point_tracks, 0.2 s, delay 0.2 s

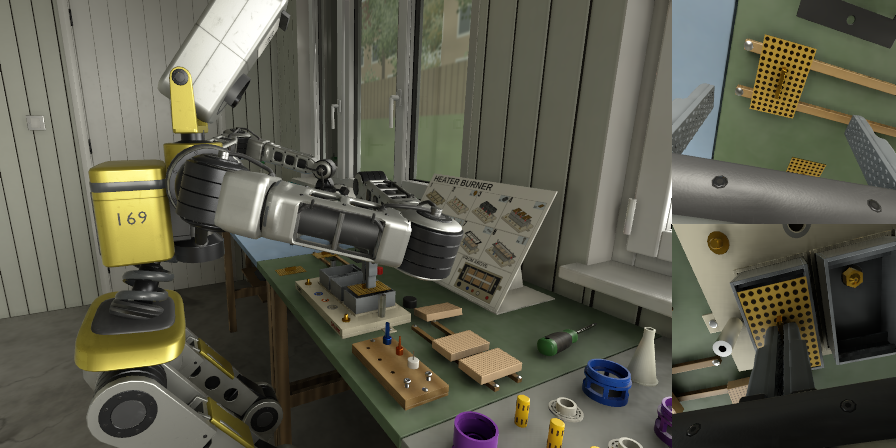R 73 125 848, 0 97 24, -42 -21 88, 3. L -34 36 1236, 1 97 23, 48 20 -85, 110. Base. Camera 398, -1 -97 -23
0: (369.1, 226.9, 0.820)
1: (370.8, 282.0, 0.838)
2: (365.7, 278.4, 0.858)
10: (323.9, 196.9, 1.208)
11: (334.1, 238.9, 1.180)
12: (315.4, 229.8, 1.291)
base: (0.000, 0.000, 0.000)

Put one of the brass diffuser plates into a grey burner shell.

0: (369.4, 226.8, 0.819)
1: (370.8, 281.7, 0.839)
2: (366.2, 278.6, 0.857)
10: (323.5, 198.6, 1.214)
11: (333.3, 240.6, 1.186)
12: (315.9, 231.2, 1.299)
